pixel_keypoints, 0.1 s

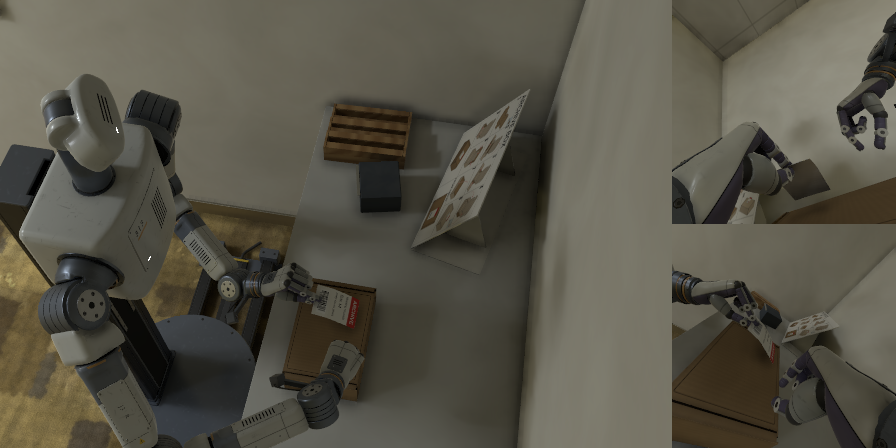R 11 307 1744, 13 25 96, 33 -92 20, 6, tips 15 31 125, 15 62 125, 6 44 74, -10 40 66, -21 39 59. L -45 174 1825, 93 37 0, -23 57 79, 0, tips 15 -39 124, 17 -49 125, 6 -45 62, -10 -43 56, -22 -42 51. Camera 1793, -3 -52 -85

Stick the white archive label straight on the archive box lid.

R497695500502708500505696500t500500500i500501500m500500500r500500500l501500500 L430602493477634493479627493t502489497i501506497m500501501r500500500l500500500
